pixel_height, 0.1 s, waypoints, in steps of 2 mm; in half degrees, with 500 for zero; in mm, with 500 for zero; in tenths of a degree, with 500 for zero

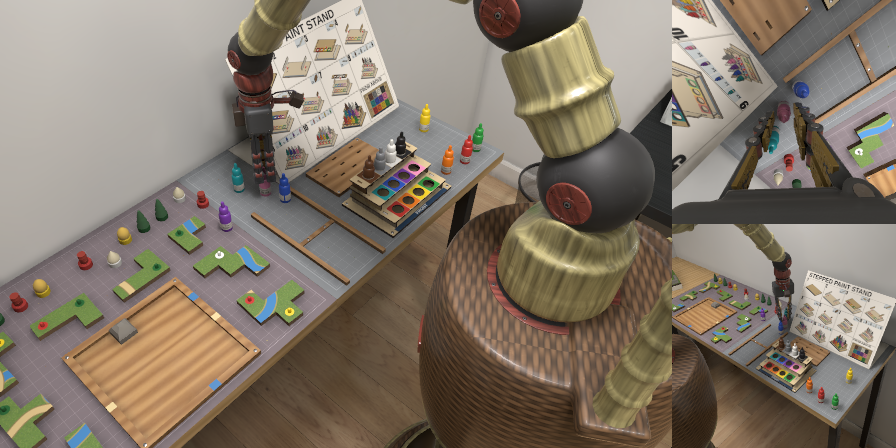R -155 848 985, 0 100 0, 22 0 -98, 31. Base. Camera 1722, 0 72 69, 100 0 0

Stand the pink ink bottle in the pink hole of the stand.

R262169434500501500483 B500500500
